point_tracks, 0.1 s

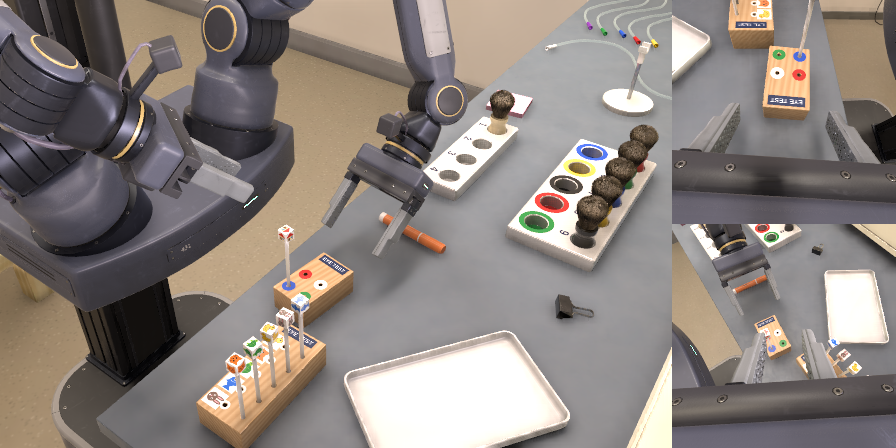R -112 -50 736, 68 32 65, 40 58 -71, 36. L 27 13 960, -53 85 -1, -72 -44 53, 88. Camera 695, 0 -77 -63
0: (135.6, 132.4, 0.657)
1: (224.8, 164.3, 0.755)
2: (239.9, 191.4, 0.716)
10: (398.4, 160.4, 0.961)
11: (326.9, 215.5, 0.989)
12: (383.0, 249.6, 0.931)

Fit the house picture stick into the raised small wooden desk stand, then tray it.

0: (135.6, 132.5, 0.657)
1: (224.9, 164.4, 0.755)
2: (240.0, 191.5, 0.716)
10: (396.2, 164.1, 0.962)
11: (324.8, 219.0, 0.989)
12: (380.6, 253.3, 0.932)
